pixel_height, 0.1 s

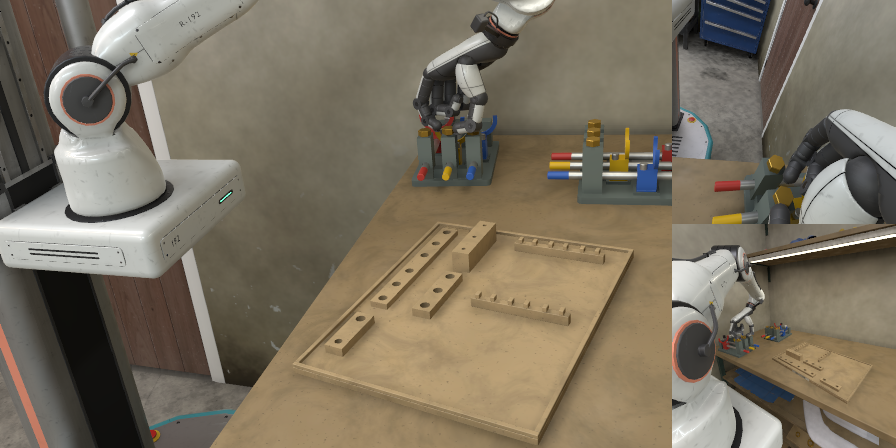R 152 445 1282, -15 98 -15, -69 0 73, 14, tips 24 42 154, 25 92 156, 9 62 105, -14 57 94, -30 56 85. Base. Camera 541, -6 42 90, 99 13 0

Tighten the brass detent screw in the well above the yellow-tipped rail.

R447133096500500500495t500504500i500496500m500500500r500500500l500500500 B500500500
